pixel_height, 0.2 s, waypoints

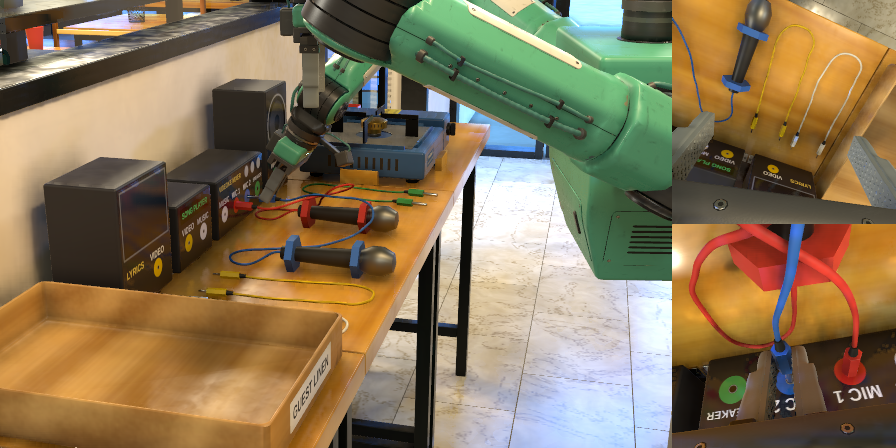R -124 492 1674, -48 87 13, -26 -1 -96, 13. L -30 238 1321, 0 100 0, -6 0 -100, 110. Base. Camera 541, 0 31 95, 100 0 0

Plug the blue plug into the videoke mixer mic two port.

R261192048500500500487 L313090302500500500500 B500500500
